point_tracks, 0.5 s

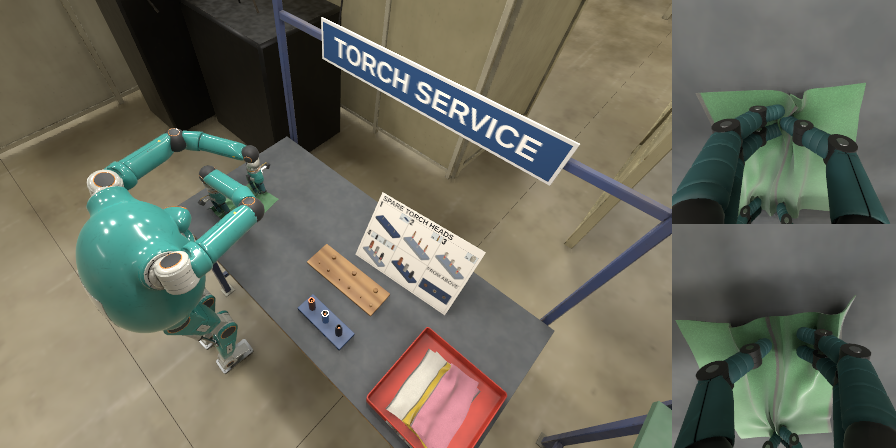R -502 -57 1631, 1 59 81, -69 -58 43, 27, tips 0 -22 145, 12 22 147, -12 22 147. L -356 -152 1697, -1 58 81, 69 59 -41, 0, tips 0 5 141, 12 -7 145, -12 -7 144. Base. Camera 2166, 0 -58 -82
0: (215.5, 192.5, 1.534)
1: (225.9, 213.2, 1.621)
2: (220.0, 207.3, 1.641)
3: (0.000, -0.022, 0.145)
4: (0.012, 0.022, 0.147)
5: (-0.012, 0.022, 0.147)
10: (254.0, 172.5, 1.600)
11: (259.8, 191.6, 1.693)
12: (257.2, 189.2, 1.701)
13: (0.000, 0.005, 0.141)
14: (0.012, -0.007, 0.145)
15: (-0.012, -0.007, 0.144)
base: (0.000, 0.000, 0.000)

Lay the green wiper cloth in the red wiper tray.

0: (217.2, 193.1, 1.520)
1: (226.8, 213.2, 1.610)
2: (221.2, 207.5, 1.627)
3: (0.000, -0.021, 0.145)
4: (0.012, 0.020, 0.146)
5: (-0.012, 0.020, 0.147)
10: (254.0, 172.6, 1.601)
11: (259.8, 191.6, 1.694)
12: (257.2, 189.3, 1.702)
13: (0.000, -0.009, 0.134)
14: (0.012, 0.007, 0.138)
15: (-0.012, 0.006, 0.138)
